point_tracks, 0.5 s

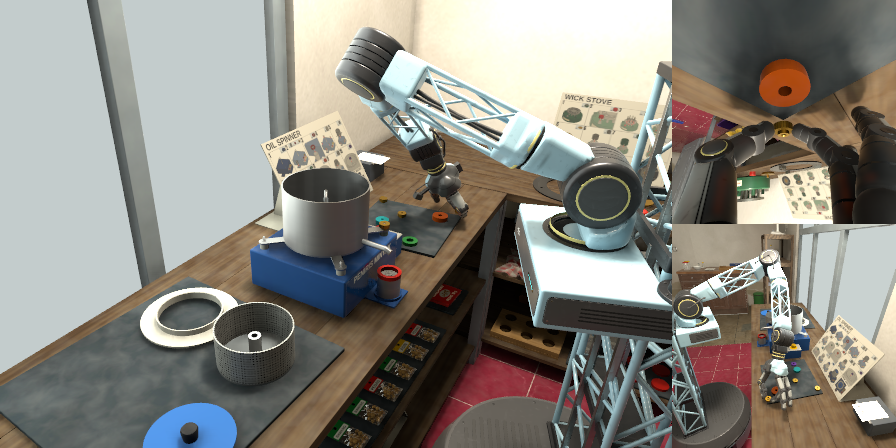R 383 -51 1653, 49 63 61, -31 -53 79, 22, tips 0 -25 175, 30 96 176, 0 21 178, -30 97 175. Base. Camera 755, 1 -89 -46
0: (443.2, 180.9, 1.580)
1: (460.3, 210.1, 1.637)
2: (453.8, 203.4, 1.670)
3: (0.000, -0.025, 0.175)
4: (0.030, 0.096, 0.176)
5: (0.000, 0.021, 0.178)
6: (-0.030, 0.097, 0.175)
base: (0.000, 0.000, 0.000)

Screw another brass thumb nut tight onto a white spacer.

0: (450.5, 167.1, 1.559)
1: (452.3, 201.2, 1.627)
2: (449.2, 196.1, 1.648)
3: (0.000, -0.017, 0.173)
5: (0.000, 0.009, 0.174)
6: (-0.030, 0.096, 0.176)
